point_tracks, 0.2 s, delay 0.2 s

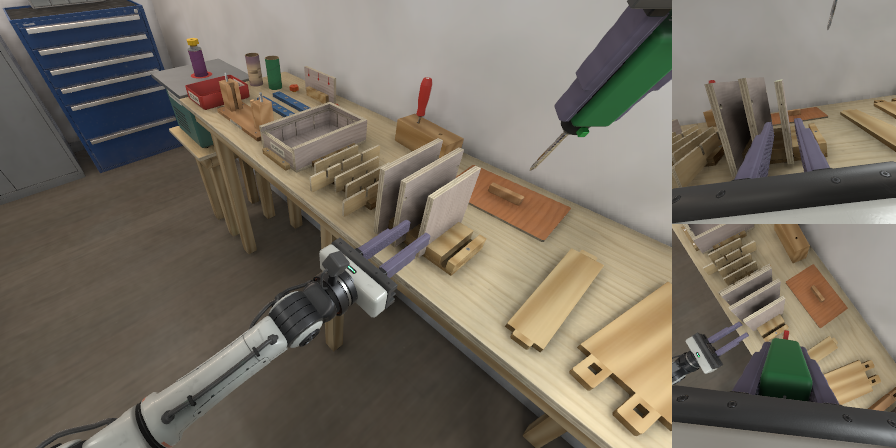R 281 -130 353, 0 41 91, 100 1 -1, 42. L 139 19 579, 76 -45 47, 65 52 -55, 34. Base. Head 0 43. Camera 497, 0 -73 -68
0: (706.3, -13.4, 0.243)
1: (563.0, 104.6, 0.353)
2: (619.7, 104.9, 0.352)
10: (364.3, 267.9, 0.522)
11: (424.0, 241.9, 0.564)
12: (400.6, 225.9, 0.594)
base: (0.000, 0.000, 0.000)
head: (0.001, 0.751)

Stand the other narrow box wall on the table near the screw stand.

0: (707.7, -15.2, 0.242)
1: (568.2, 103.8, 0.352)
2: (615.7, 104.0, 0.351)
10: (366.0, 269.2, 0.526)
11: (425.3, 243.5, 0.568)
12: (402.0, 227.5, 0.598)
head: (0.003, 0.751)
